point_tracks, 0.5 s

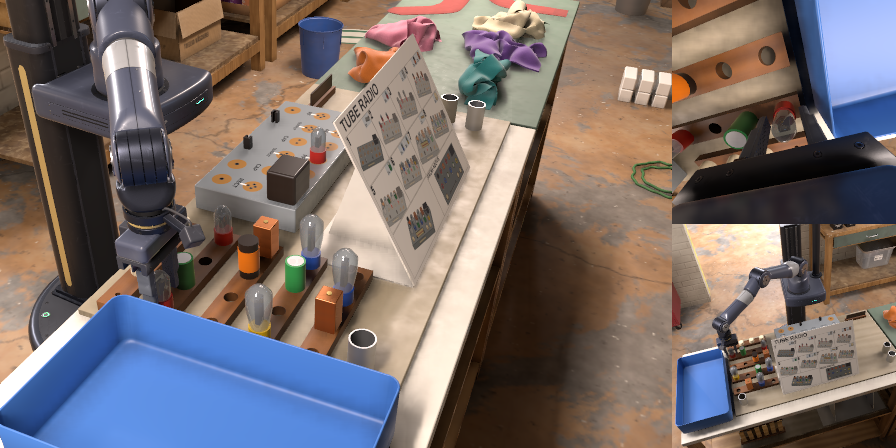R -256 96 1052, -3 82 58, -36 53 -77, 44. Base. Camera 750, 4 -82 -57
0: (150.5, 221.7, 0.982)
1: (171.7, 275.8, 1.076)
2: (148.0, 301.9, 1.027)
base: (0.000, 0.000, 0.000)

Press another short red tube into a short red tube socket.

0: (151.9, 230.1, 0.990)
1: (172.8, 283.2, 1.084)
2: (149.4, 309.4, 1.035)
